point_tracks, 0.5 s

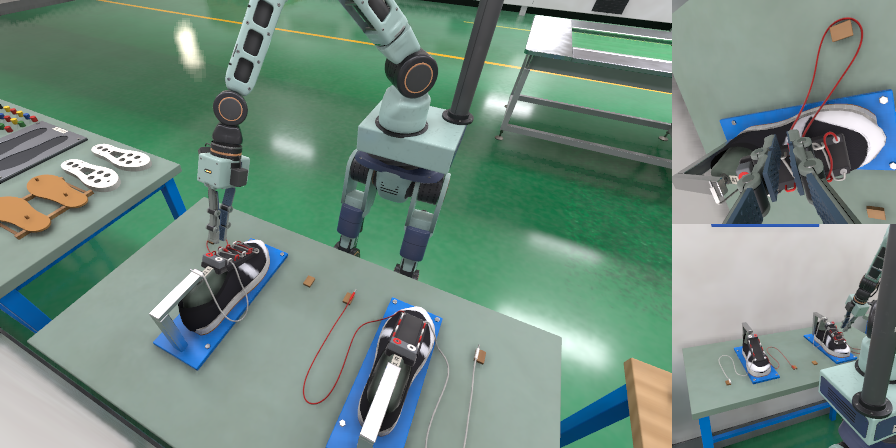R -273 20 766, -22 91 35, 40 -24 88, 12. Base. Camera 698, 2 -71 -71
0: (222.0, 182.3, 0.724)
1: (211.9, 233.6, 0.752)
2: (221.8, 230.0, 0.780)
base: (0.000, 0.000, 0.000)

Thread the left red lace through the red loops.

0: (222.1, 191.3, 0.733)
1: (211.6, 241.9, 0.759)
2: (222.3, 237.6, 0.790)
